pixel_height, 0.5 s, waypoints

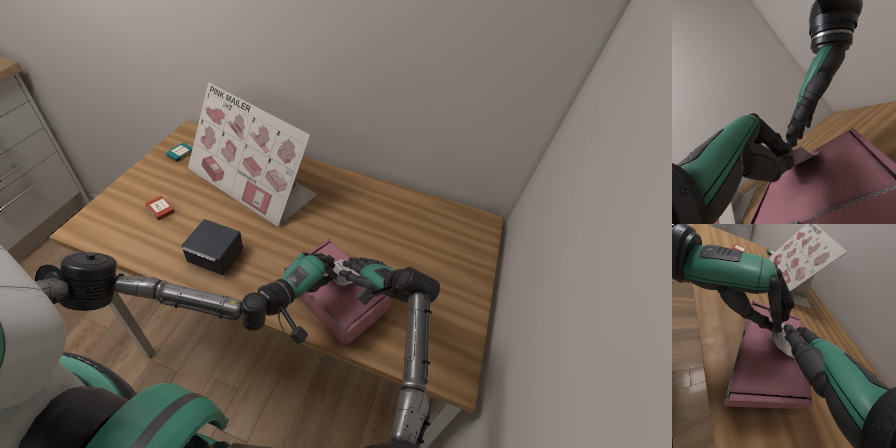R 116 825 504, -14 99 -5, -38 0 93, 29, tips 55 104 74, 27 143 97, 4 153 102, -17 145 97, -40 123 85. L 36 798 553, 50 71 50, -49 71 -52, 0, tips 16 -40 124, 22 -50 125, 4 -52 124, -12 -49 121, -27 -49 109. Base. Camera 937, 5 74 67, 100 -6 0

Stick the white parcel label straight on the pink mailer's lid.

R361298113500500500499t500500500i500500501m500500500r500499501 L329275137501500499501t501488496i499508496m500503499l500499500 B500500500
